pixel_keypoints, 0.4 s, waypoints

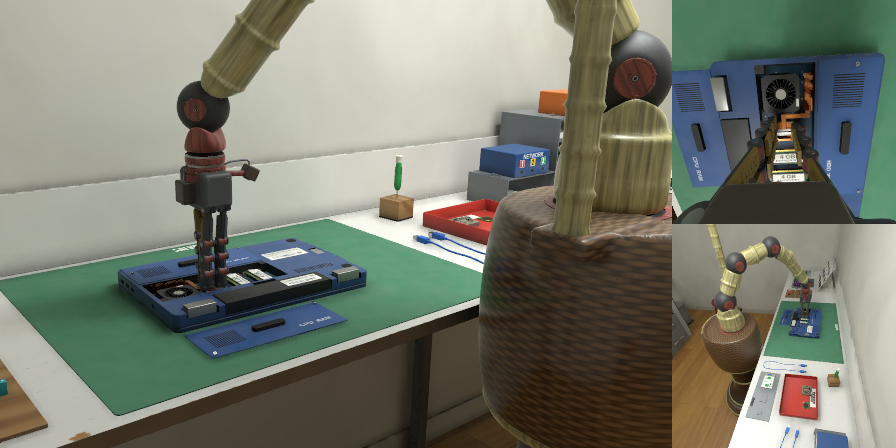R -214 83 1177, -2 96 27, -59 -23 77, 22. Base. Camera 448, 2 -96 -27

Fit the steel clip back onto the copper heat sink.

R373474502377580509372575494 B500500500
